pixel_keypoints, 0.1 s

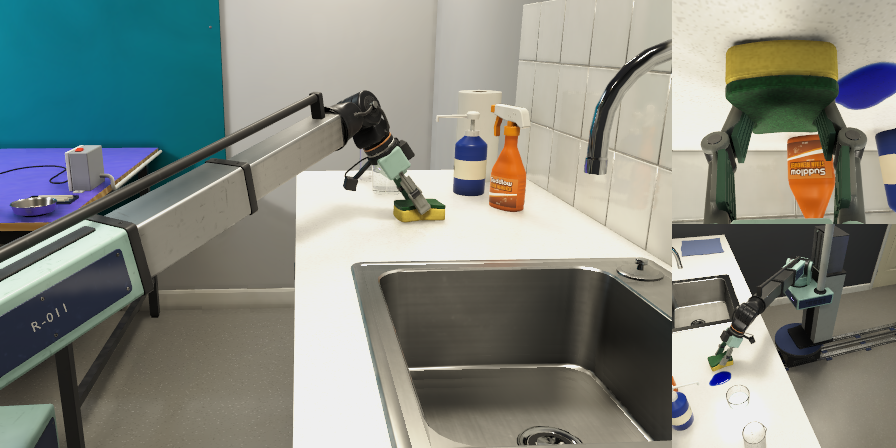R 168 -44 1307, 55 75 35, -22 -27 94, 48. Base. Camera 1266, 0 -96 -28

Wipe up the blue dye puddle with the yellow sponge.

R547401515582475517572464512 B500500500
